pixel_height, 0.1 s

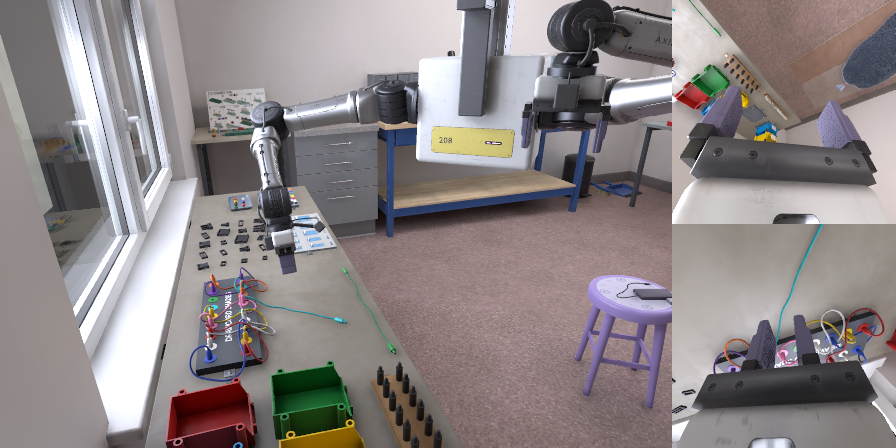R -146 520 998, 12 97 -20, 19 -22 -96, 26. L 367 152 706, 0 100 0, 87 0 -49, 94. Base. Camera 634, -1 37 93, 100 4 0

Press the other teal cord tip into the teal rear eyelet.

R300271113500510482500 L560140482 B500500500
